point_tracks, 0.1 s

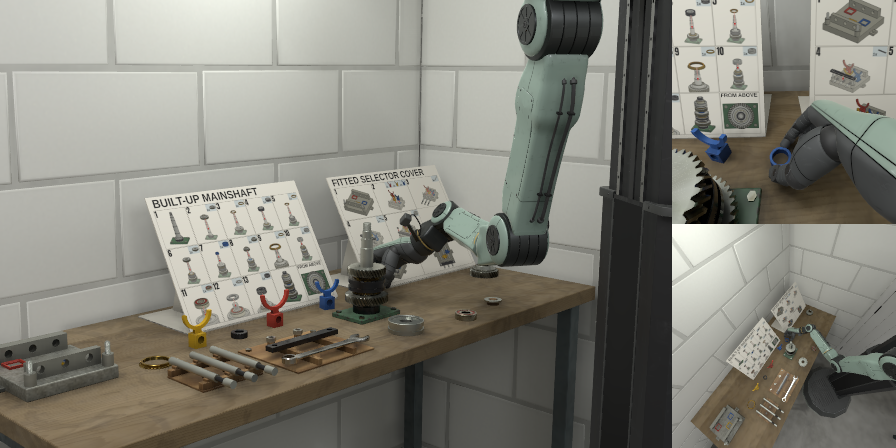R 70 158 2104, -51 85 -11, -46 -16 88, 20, tips 20 29 150, 20 82 150, 8 52 90, -13 48 80. Base. Camera 1362, 0 -98 -17
0: (391.0, 247.0, 2.118)
1: (369.1, 293.0, 2.087)
2: (360.8, 289.2, 2.121)
3: (0.020, 0.029, 0.150)
4: (0.020, 0.082, 0.150)
5: (0.008, 0.052, 0.090)
6: (-0.013, 0.048, 0.080)
base: (0.000, 0.000, 0.000)

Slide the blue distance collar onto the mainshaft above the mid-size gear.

0: (391.0, 247.4, 2.118)
1: (367.4, 292.7, 2.094)
2: (362.4, 290.4, 2.115)
3: (0.020, 0.037, 0.147)
4: (0.021, 0.075, 0.148)
5: (0.008, 0.052, 0.086)
6: (-0.013, 0.048, 0.077)
